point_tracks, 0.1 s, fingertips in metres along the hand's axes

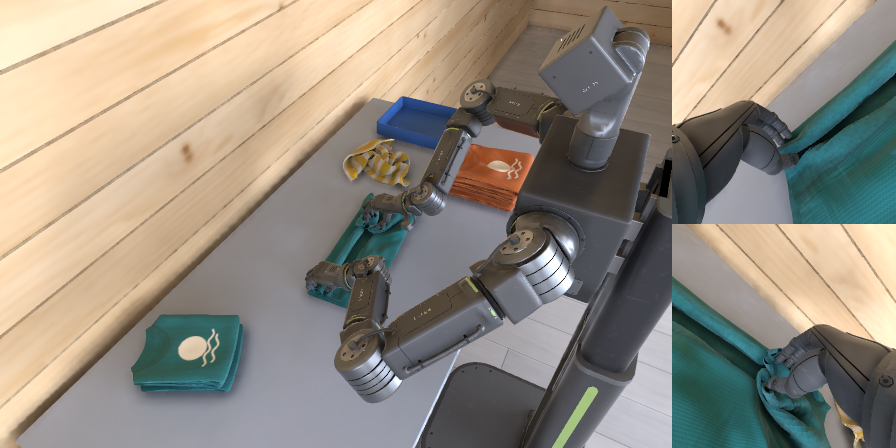R 106 -7 1373, -25 58 78, -82 -55 14, 22, tips 13 22 105, 18 55 106, 3 57 105, -11 56 103, -24 60 92. L -35 154 1237, -25 58 78, 82 55 -14, 22, tips 12 -22 104, 19 -57 105, 3 -56 105, -11 -56 102, -24 -60 92. Base. Camera 981, -5 -73 -68
0: (386.2, 194.1, 1.279)
1: (378.5, 224.5, 1.370)
2: (366.1, 216.4, 1.376)
3 thumb: (0.013, 0.022, 0.105)
4 index: (0.018, 0.055, 0.106)
5 middle: (0.003, 0.057, 0.105)
6 ring: (-0.011, 0.056, 0.103)
7 little: (-0.024, 0.060, 0.092)
10: (333.1, 259.1, 1.144)
11: (328.1, 288.1, 1.234)
12: (314.7, 278.8, 1.240)
13 thumb: (0.012, -0.022, 0.104)
14 index: (0.019, -0.057, 0.105)
15 middle: (0.003, -0.056, 0.105)
16 ring: (-0.011, -0.056, 0.102)
17 little: (-0.024, -0.060, 0.092)
base: (0.000, 0.000, 0.000)

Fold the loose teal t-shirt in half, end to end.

0: (387.1, 194.1, 1.277)
1: (380.4, 225.2, 1.367)
2: (365.9, 215.7, 1.374)
3 thumb: (0.013, 0.019, 0.105)
4 index: (0.017, 0.060, 0.105)
5 middle: (0.003, 0.060, 0.105)
6 ring: (-0.010, 0.060, 0.102)
7 little: (-0.024, 0.061, 0.092)
10: (334.2, 259.3, 1.142)
11: (330.4, 289.2, 1.232)
12: (314.4, 278.2, 1.239)
13 thumb: (0.012, -0.018, 0.104)
14 index: (0.017, -0.060, 0.105)
15 middle: (0.004, -0.060, 0.105)
16 ring: (-0.010, -0.060, 0.102)
17 little: (-0.023, -0.062, 0.092)
